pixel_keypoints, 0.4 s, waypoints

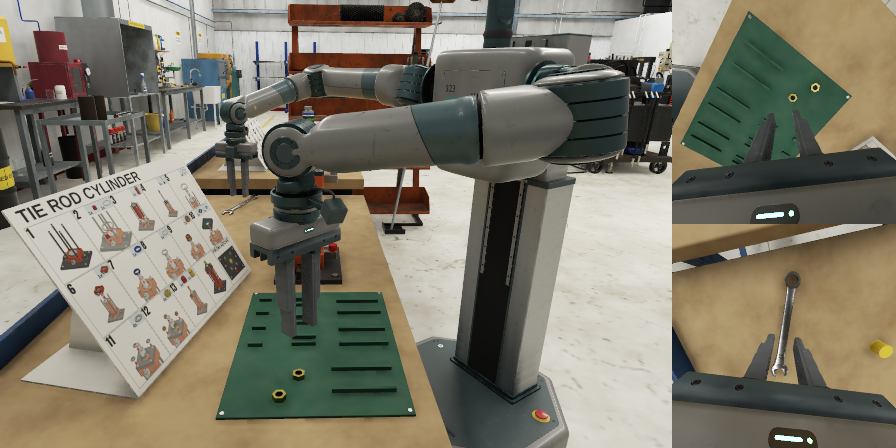R -322 -105 1465, -1 95 32, 96 10 -28, 34. L -55 145 658, -1 94 33, -69 23 -69, 31. Base. Camera 430, 1 -94 -33

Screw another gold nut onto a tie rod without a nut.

R401398500 L460570465450696461471671472 B500500500
